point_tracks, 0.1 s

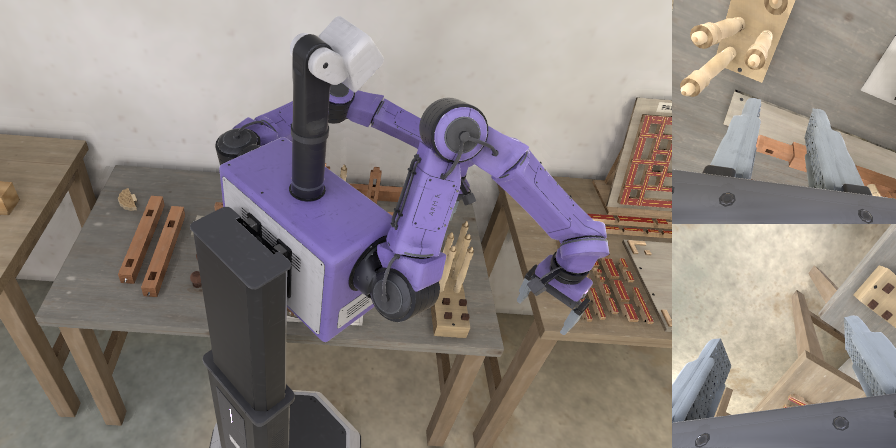R 434 181 1132, -7 72 69, -68 -54 50, 94. L 286 -24 1493, -8 72 69, -98 7 -19, 38. Base. Camera 1276, 7 -72 -69
0: (564.6, 272.2, 1.049)
1: (568.3, 327.6, 1.104)
2: (520.6, 293.5, 1.161)
10: (449.3, 180.2, 1.411)
11: (429.3, 214.9, 1.488)
12: (449.4, 213.4, 1.499)
base: (0.000, 0.000, 0.000)

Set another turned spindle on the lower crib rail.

0: (564.7, 272.4, 1.049)
1: (568.3, 327.7, 1.104)
2: (520.6, 293.5, 1.160)
10: (462.5, 190.4, 1.404)
11: (441.9, 223.3, 1.486)
12: (463.2, 224.6, 1.488)
